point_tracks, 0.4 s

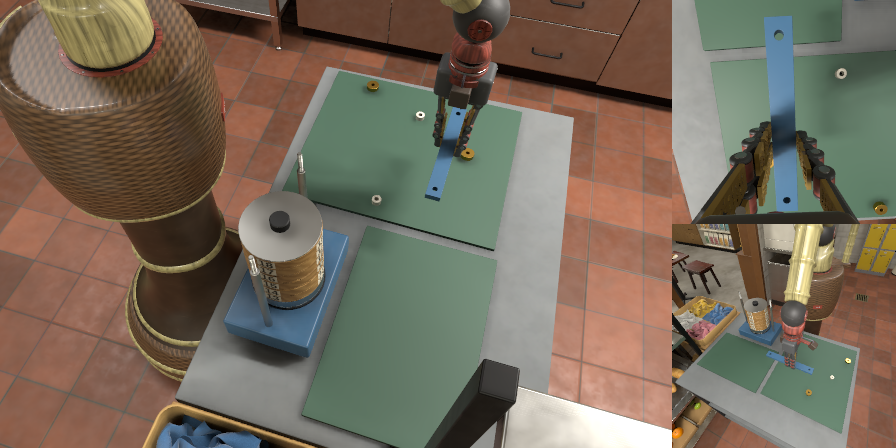R 217 -161 1040, 1 54 84, -94 -27 19, 27. Base. Camera 959, 0 -54 -84
0: (460.6, 91.4, 0.939)
1: (461.4, 141.2, 1.035)
2: (437.0, 135.1, 1.044)
base: (0.000, 0.000, 0.000)

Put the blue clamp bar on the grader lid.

0: (421.2, 97.0, 0.851)
1: (417.7, 149.2, 0.950)
2: (406.5, 146.3, 0.953)
